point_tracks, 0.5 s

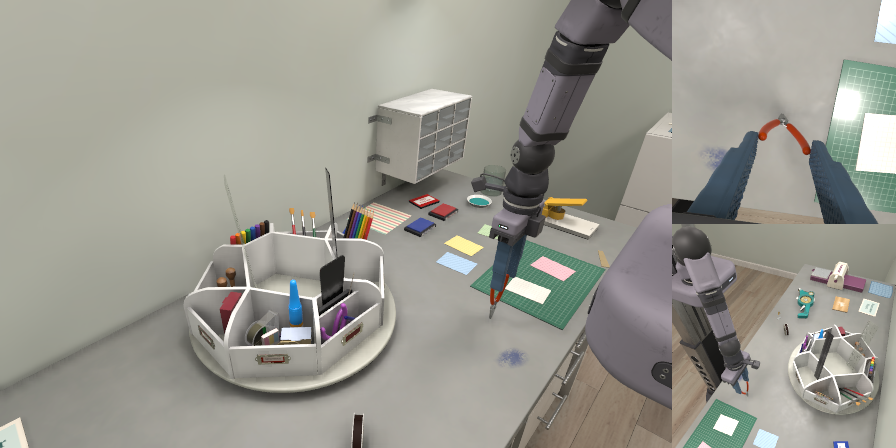R 352 112 893, 1 86 50, 69 -37 62, 51. Camera 666, -1 -87 -50
0: (514.4, 227.2, 0.832)
1: (495.3, 284.2, 0.871)
2: (510.5, 268.9, 0.915)

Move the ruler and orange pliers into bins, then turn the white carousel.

0: (512.3, 216.4, 0.818)
1: (493.3, 274.6, 0.857)
2: (508.2, 260.2, 0.900)
